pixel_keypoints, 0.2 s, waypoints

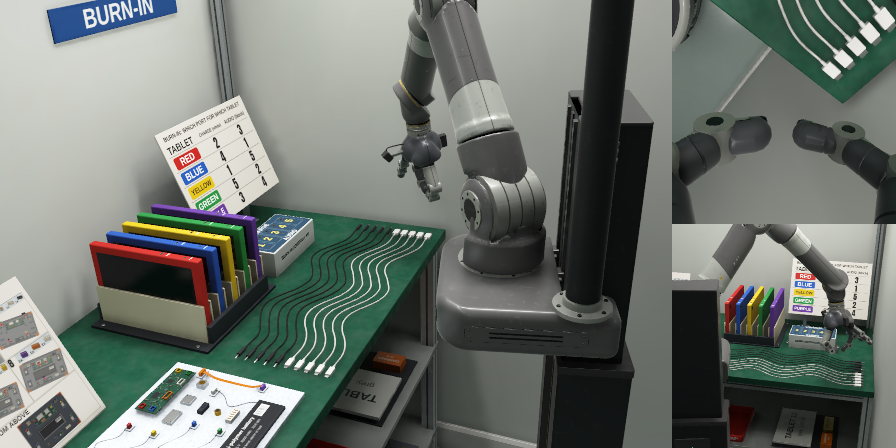R 236 -77 1796, 19 84 50, -23 -46 86, 14, tips 0 -21 158, 30 125 157, 0 16 160, -30 125 157. Base. Camera 854, -6 -91 -41

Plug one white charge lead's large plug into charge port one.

R585399507593462513587456507t500501500i500500501m500500499r500500501 B500500500
